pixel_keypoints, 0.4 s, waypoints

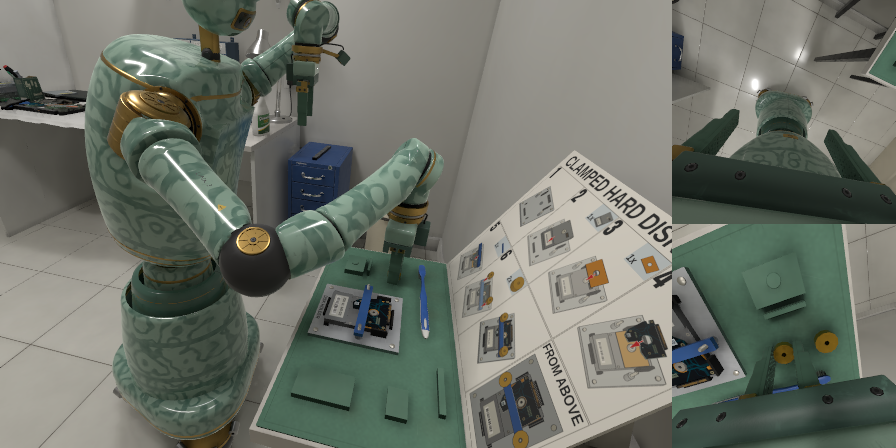R 111 92 662, -7 88 47, 30 -43 85, 23. L -74 -265 854, -7 88 46, -5 46 -89, 110. Base. Camera 397, 7 -88 -47

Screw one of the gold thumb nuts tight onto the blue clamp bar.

R570470479557565486560551475 B500500500
